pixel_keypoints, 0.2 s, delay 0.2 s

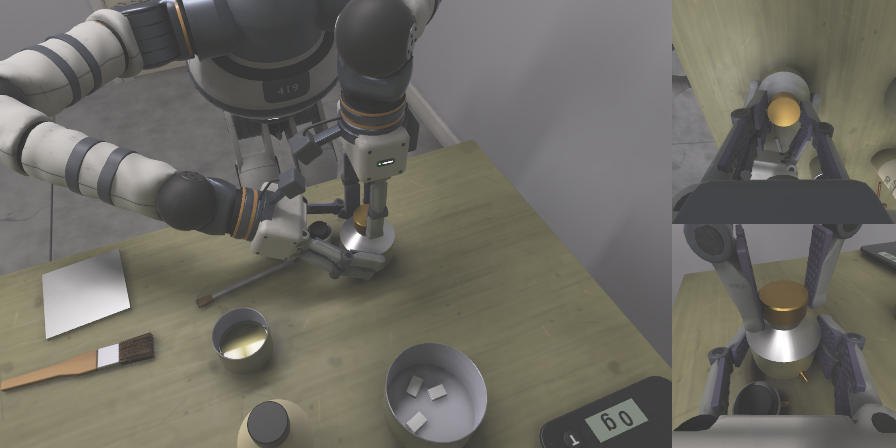R 37 21 619, 92 21 33, 5 78 -62, 70. L 40 -15 574, 3 63 77, 29 73 -61, 36. Camera 524, -3 -63 -78

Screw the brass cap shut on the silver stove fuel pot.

R441495500524488495530560505 L534370503532503507531461498
